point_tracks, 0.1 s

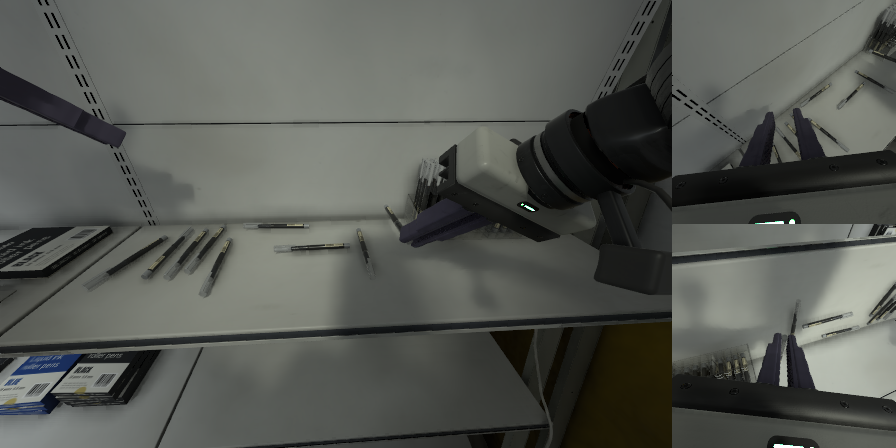R 115 17 331, -35 34 87, -91 -36 -22, 9. L -318 -125 309, 39 25 89, 86 26 -45, 30. Base. Head 13 31. Camera 1366, 0 -86 -51
0: (489.6, 198.8, 0.226)
1: (420.8, 237.9, 0.334)
2: (404.2, 230.9, 0.328)
10: (-69.4, 51.8, 0.202)
11: (111.4, 134.2, 0.297)
12: (97.0, 131.2, 0.320)
base: (0.000, 0.000, 0.000)
head: (0.230, 0.540)

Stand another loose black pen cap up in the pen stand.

0: (526.8, 179.7, 0.205)
1: (431.3, 226.0, 0.308)
2: (421.0, 216.1, 0.306)
10: (-69.7, 52.2, 0.202)
11: (111.1, 134.4, 0.298)
12: (96.7, 131.4, 0.320)
